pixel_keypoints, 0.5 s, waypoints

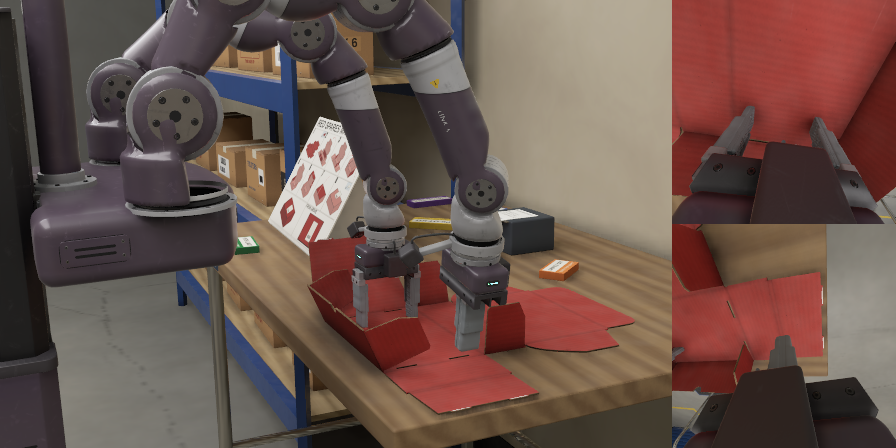R 177 156 1161, -2 92 38, 36 37 -86, 0. L 86 153 1452, 3 97 23, -93 11 -34, 81. Base. Camera 494, -3 -97 -23

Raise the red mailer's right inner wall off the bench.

R641559501622666511645696480 L547544502 B500500500
